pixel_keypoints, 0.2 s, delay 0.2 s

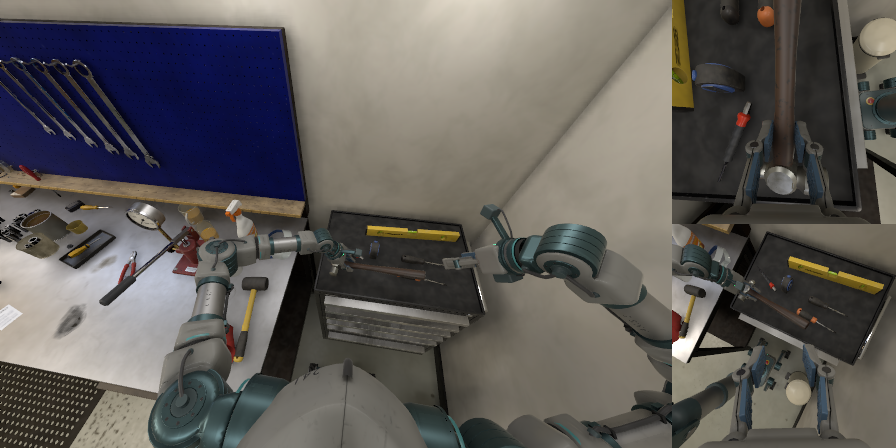R 299 89 545, -24 22 95, 94 -19 29, 48. L 58 168 926, 48 51 71, -27 86 -43, 27. Base. Head 8 50. Camera 942, 0 -63 -77

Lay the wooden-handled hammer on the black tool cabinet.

R668547499610558499631548499 L504544501511565521511558508 B500500500
